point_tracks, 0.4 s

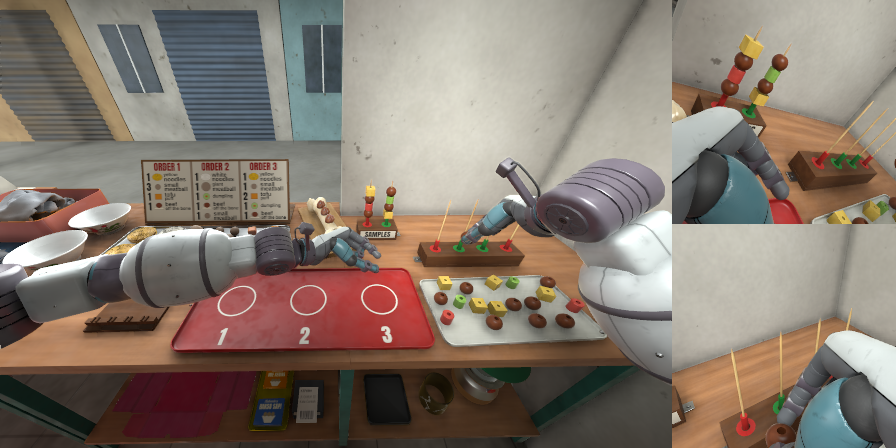R 324 24 532, -35 51 79, 73 -38 57, 8, tips 21 39 153, 23 78 155, 9 55 79. L 96 93 580, 87 49 6, -23 52 -82, 16, tips 21 -32 153, 23 -83 155, 8 -54 92. Base. Head 10 34. Camera 507, 0 -83 -56
0: (522.2, 204.1, 0.437)
1: (469.2, 235.6, 0.524)
2: (473.7, 231.0, 0.539)
3: (0.021, 0.039, 0.153)
4: (0.023, 0.078, 0.155)
5: (0.009, 0.055, 0.079)
10: (331.8, 236.3, 0.573)
11: (371.4, 263.5, 0.566)
12: (372.8, 254.5, 0.595)
13: (0.021, -0.032, 0.153)
14: (0.023, -0.083, 0.155)
15: (0.008, -0.054, 0.092)
base: (0.000, 0.000, 0.000)
head: (0.174, 0.592)

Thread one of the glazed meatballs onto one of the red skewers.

0: (508.4, 166.2, 0.453)
1: (463.0, 200.0, 0.553)
2: (468.6, 198.3, 0.560)
3: (0.022, 0.047, 0.151)
4: (0.024, 0.069, 0.152)
10: (331.7, 236.3, 0.573)
11: (371.3, 263.5, 0.566)
12: (372.7, 254.5, 0.595)
13: (0.021, -0.033, 0.153)
14: (0.023, -0.082, 0.155)
